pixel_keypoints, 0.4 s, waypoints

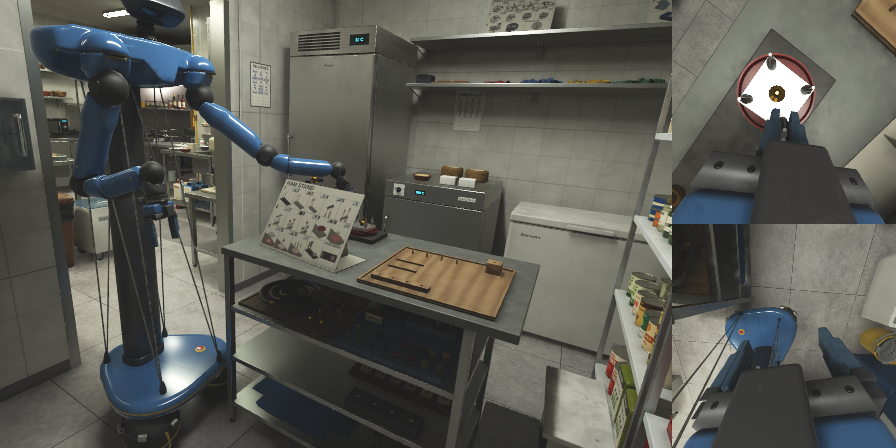R -579 51 1300, 9 97 21, -28 23 -93, 94. L 87 -35 1752, 36 91 21, -10 26 -96, 14. Base. Camera 1383, 5 -96 -26

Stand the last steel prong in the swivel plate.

R323469500 L508454502517490506517489498 B500500500
